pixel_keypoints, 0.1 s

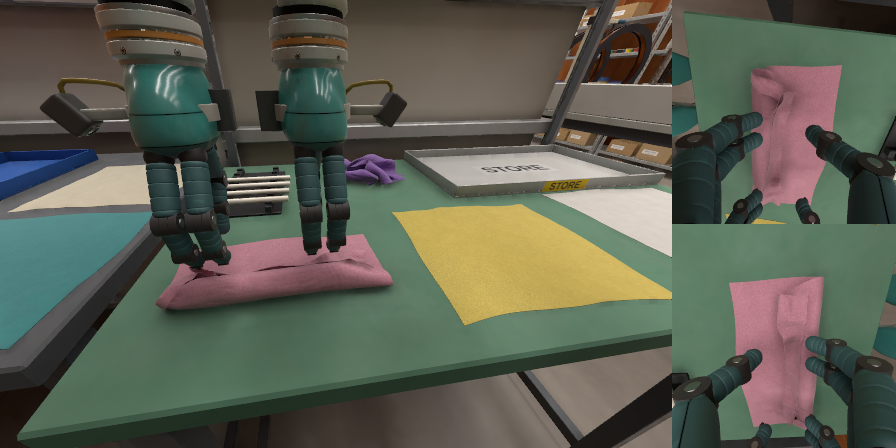R -20 2 268, 1 87 49, 20 47 -86, 42, tips 0 -30 145, 12 29 147, -12 29 146. L -126 12 249, 1 88 48, -20 -47 86, 42, tips 0 30 145, 12 -29 147, -12 -29 147. Base. Head -9 31. Camera 201, 0 -85 -52

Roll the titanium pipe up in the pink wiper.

R480334394479492459489547447t500500500i500500500m500500500 L330337384383504459367568447t500500500i500500500m500500500 B500500500
